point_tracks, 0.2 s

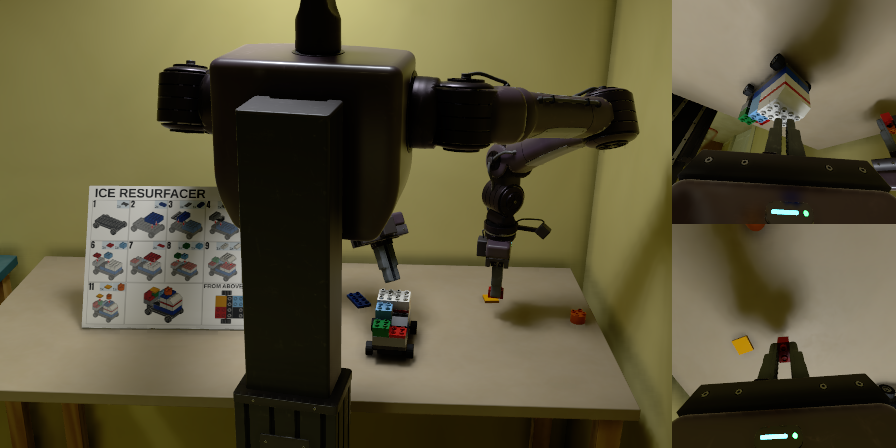R 339 137 1811, 0 93 37, -24 36 -90, 15. L 111 104 1719, 28 95 -11, 85 -19 50, 6. Base. Camera 852, 0 -93 -36
0: (499.1, 235.5, 1.767)
1: (495.8, 284.5, 1.826)
2: (494.6, 291.4, 1.795)
10: (373.4, 217.7, 1.732)
11: (395.5, 273.2, 1.725)
12: (385.2, 276.0, 1.713)
base: (0.000, 0.000, 0.000)

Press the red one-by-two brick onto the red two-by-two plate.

0: (482.2, 239.0, 1.730)
1: (479.0, 290.3, 1.783)
2: (478.2, 294.5, 1.765)
10: (369.9, 223.7, 1.738)
11: (394.3, 277.9, 1.728)
12: (386.2, 280.5, 1.716)
